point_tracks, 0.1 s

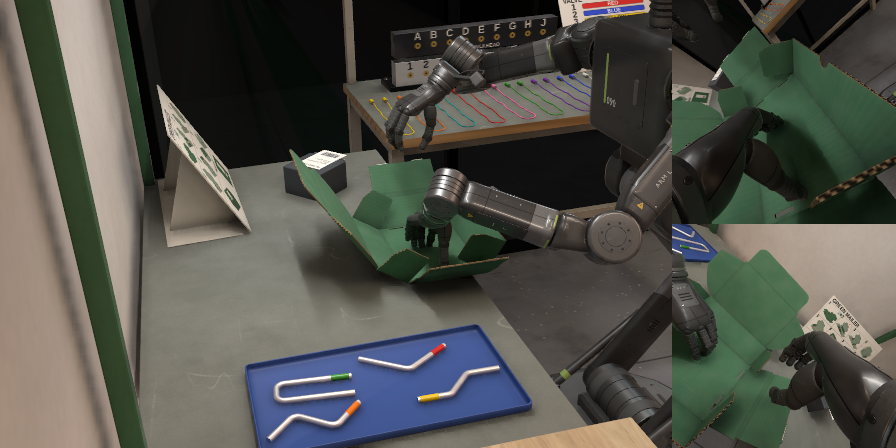R 168 -177 1724, -11 91 40, -92 7 -39, 43, tips 15 18 124, 21 75 125, 4 76 125, -13 76 122, -27 76 109. L 206 65 1619, 3 89 46, 18 45 -87, 96, tips 16 14 122, 21 -106 124, 4 -106 125, -13 -107 121, -28 -103 103. Base. Camera 1646, -6 -90 -44
0: (418.3, 90.7, 1.677)
1: (422.7, 143.2, 1.737)
2: (397.8, 143.9, 1.712)
3: (0.015, 0.018, 0.124)
4: (0.021, 0.075, 0.125)
5: (0.004, 0.076, 0.125)
6: (-0.013, 0.076, 0.122)
7: (-0.027, 0.076, 0.109)
10: (435.3, 202.7, 1.563)
11: (442.2, 268.2, 1.568)
12: (425.9, 241.2, 1.670)
13: (0.016, 0.014, 0.122)
14: (0.021, -0.106, 0.124)
15: (0.004, -0.106, 0.125)
16: (-0.013, -0.107, 0.121)
17: (-0.028, -0.103, 0.103)
base: (0.000, 0.000, 0.000)

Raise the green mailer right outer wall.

0: (411.3, 93.4, 1.677)
1: (416.3, 145.2, 1.739)
2: (394.3, 148.0, 1.706)
3: (0.015, 0.017, 0.124)
4: (0.021, 0.074, 0.125)
5: (0.004, 0.075, 0.125)
6: (-0.013, 0.074, 0.122)
7: (-0.027, 0.075, 0.110)
10: (436.1, 209.7, 1.569)
11: (443.1, 274.1, 1.576)
12: (428.3, 248.5, 1.673)
13: (0.012, 0.006, 0.123)
15: (0.007, -0.096, 0.126)
16: (-0.013, -0.106, 0.122)
17: (-0.028, -0.104, 0.102)
